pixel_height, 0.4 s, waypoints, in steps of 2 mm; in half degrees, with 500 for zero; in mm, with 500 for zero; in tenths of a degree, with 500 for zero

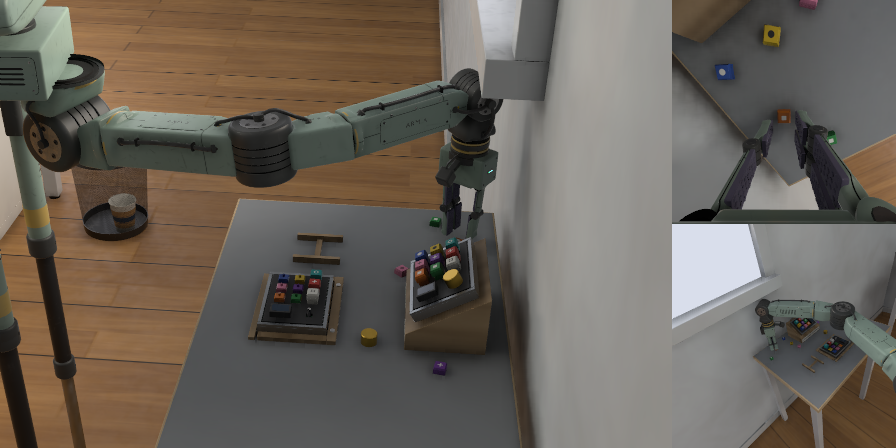R 234 854 1404, 0 100 1, -79 0 62, 28. Base. Camera 1694, 1 52 85, 100 -2 0

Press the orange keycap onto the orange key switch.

R460232412500499500500 B500500500
